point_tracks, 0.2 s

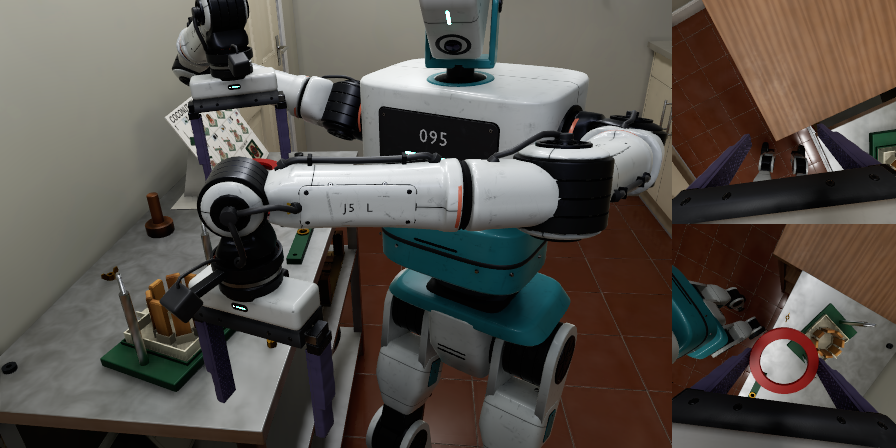R -146 -82 910, 7 88 47, -98 15 -13, 115. L -72 204 619, 7 88 46, -89 -15 42, 121. Base. Camera 641, -7 -88 -46
0: (236.2, 102.6, 0.854)
1: (287.8, 168.1, 0.919)
2: (206.3, 179.2, 0.901)
10: (256.9, 317.9, 0.563)
11: (221.4, 386.1, 0.648)
12: (326.7, 421.8, 0.589)
base: (0.000, 0.000, 0.000)

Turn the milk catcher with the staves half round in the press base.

0: (236.0, 102.2, 0.854)
1: (284.5, 168.3, 0.918)
2: (209.2, 178.4, 0.902)
10: (257.1, 317.5, 0.563)
11: (221.5, 385.7, 0.648)
12: (326.8, 421.5, 0.589)
base: (0.000, 0.000, -0.001)
